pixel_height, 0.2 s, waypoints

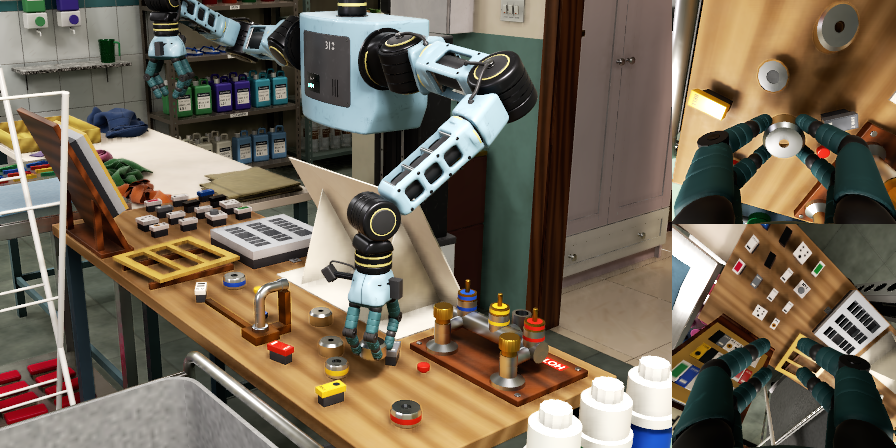R -400 329 2069, 0 100 0, 97 0 -26, 27, tips 19 -22 131, 19 22 131, -19 22 131, -19 -22 131. L 56 621 1281, 0 100 0, 48 0 88, 23, tips 19 19 130, 19 -20 130, -19 -20 130, -19 20 130. Base. Camera 684, 0 31 95, 100 1 0

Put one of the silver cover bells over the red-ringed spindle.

R169091355t500500500i500500500m500500500r500500500 L379340070500495500485t500490497i500516494m500517494r500483494 B500500500
